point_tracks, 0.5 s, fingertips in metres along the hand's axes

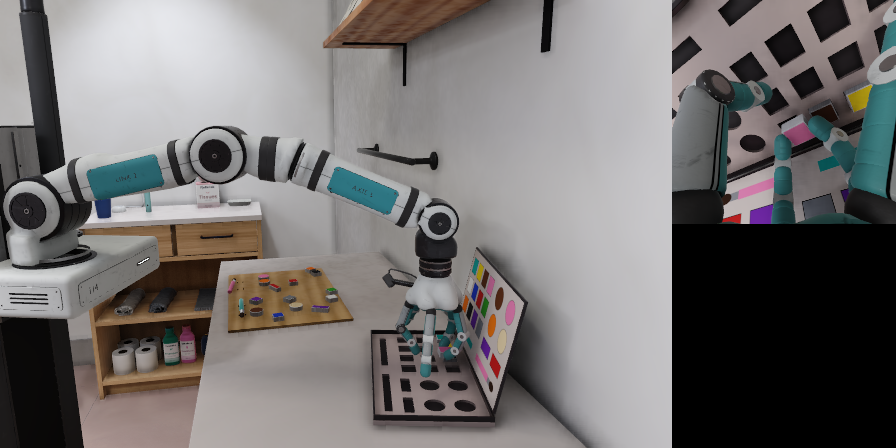R 185 238 947, 1 98 20, 100 -1 1, 47, tips 0 -31 146, 108 -35 134, 20 25 146, -20 25 146, -104 -33 137. Base. Camera 474, -2 -98 -20
0: (433.5, 287.1, 0.922)
1: (414.0, 346.8, 0.946)
2: (448.7, 346.3, 0.947)
3 thumb: (0.000, -0.031, 0.146)
4 index: (0.108, -0.035, 0.134)
5 middle: (0.020, 0.025, 0.146)
6 ring: (-0.020, 0.025, 0.146)
7 little: (-0.104, -0.033, 0.137)
base: (0.000, 0.000, 0.000)

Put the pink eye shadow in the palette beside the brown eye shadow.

0: (441.1, 294.0, 0.912)
1: (422.2, 353.9, 0.938)
2: (456.9, 354.2, 0.934)
5 middle: (0.018, 0.025, 0.146)
6 ring: (-0.018, 0.025, 0.146)
7 little: (-0.103, -0.033, 0.136)
